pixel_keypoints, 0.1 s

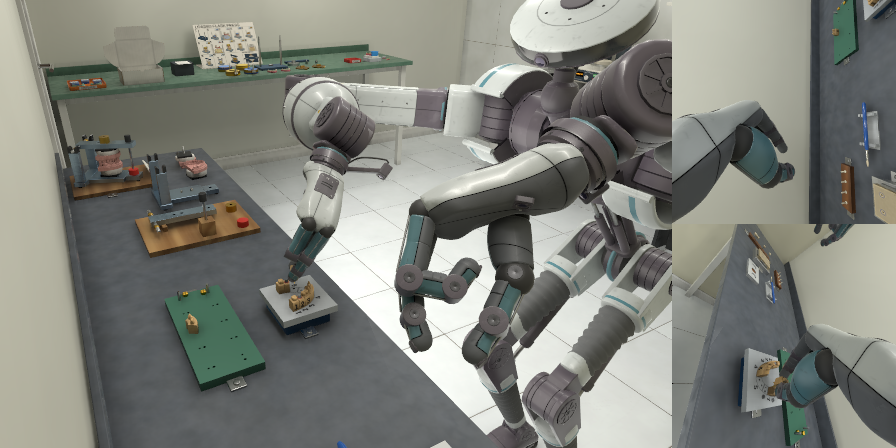R -67 70 858, -43 84 33, -4 35 -94, 1, tips 21 43 153, 24 74 155, 9 55 82. L 91 89 415, -25 93 -29, 96 19 -20, 10, tips 21 -36 153, 23 -80 155, 9 -55 93. Base. Camera 527, 0 -90 -44

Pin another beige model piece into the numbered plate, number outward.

R492480508462568503462574509t502507498i501493498m500499501 L636462500627670501596658499t500500500i500500500m500500500 B500500500
